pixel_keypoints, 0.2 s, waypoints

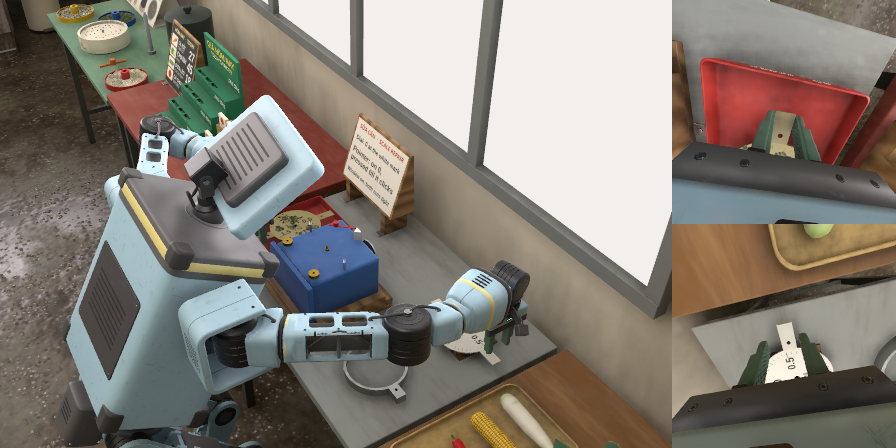R 384 285 1751, 2 78 63, -86 33 -38, 42. L -219 36 2135, 2 78 62, -49 -53 69, 25. Base. Camera 1397, -2 -78 -62

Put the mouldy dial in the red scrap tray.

R665624500 L422479508422522506427532509
